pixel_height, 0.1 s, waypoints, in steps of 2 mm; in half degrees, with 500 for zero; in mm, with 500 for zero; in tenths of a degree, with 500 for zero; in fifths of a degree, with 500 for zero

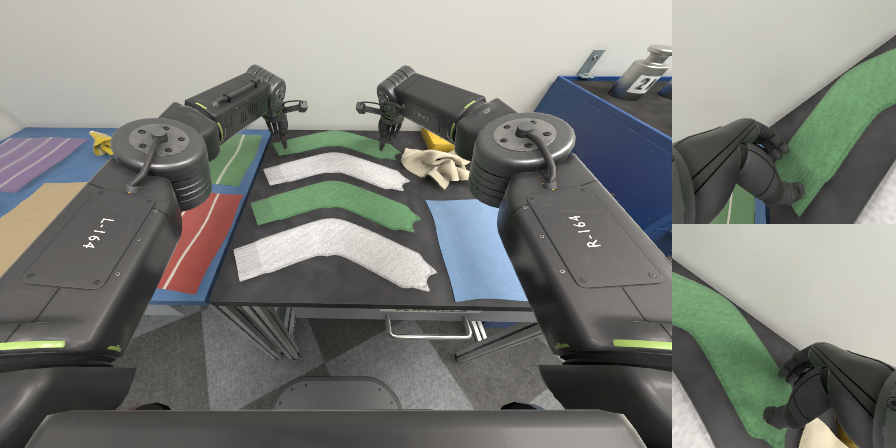R 140 361 621, 0 100 0, 21 0 98, 41, tips 13 13 105, 18 66 106, 3 66 105, -10 66 102, -23 68 92. L -156 361 631, 0 100 0, 16 0 -99, 40, tips 13 -13 104, 18 -66 106, 3 -66 105, -10 -66 102, -23 -69 92. Base. Head 0 50. Camera 1193, 0 77 64, 100 0 0

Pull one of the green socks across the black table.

R382141416500500500499t500500500i500500500m500500500r500500500l500499500 L284139416500500500501t500500500i500500500m500500500r500500500l500501500 B500501500 E501500
